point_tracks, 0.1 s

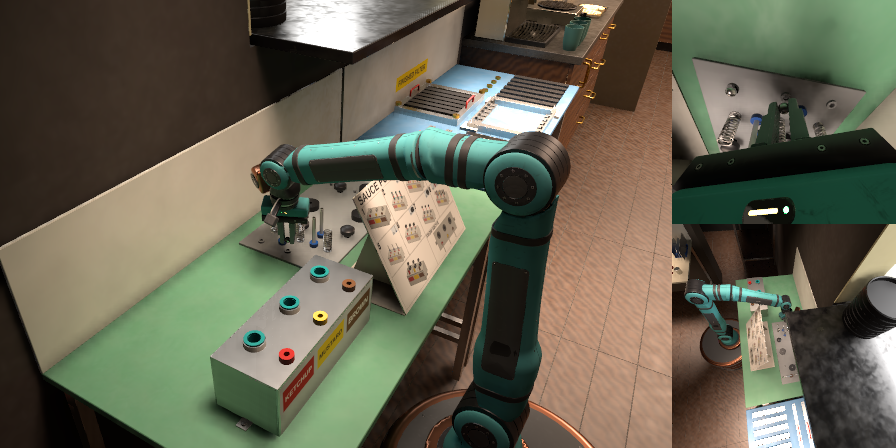R -123 35 1420, -1 73 68, -100 -7 5, 14. Base. Camera 1666, 3 -84 -54
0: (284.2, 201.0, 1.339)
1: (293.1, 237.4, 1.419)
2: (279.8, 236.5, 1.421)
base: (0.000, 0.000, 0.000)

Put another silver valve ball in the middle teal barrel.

0: (285.2, 196.1, 1.278)
1: (290.4, 234.8, 1.357)
2: (282.1, 235.0, 1.356)
